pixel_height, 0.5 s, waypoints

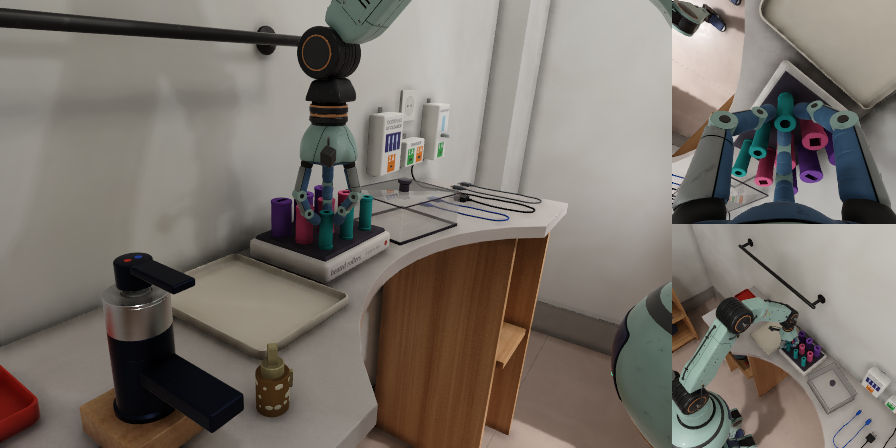R -5 245 743, 2 100 0, -87 2 49, 24, tips 0 -19 146, 19 10 146, -16 10 146. Base. Camera 350, 1 33 94, 100 -4 0

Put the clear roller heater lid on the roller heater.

R341185145501498501524t500487500i509506500m488507500 B500500500
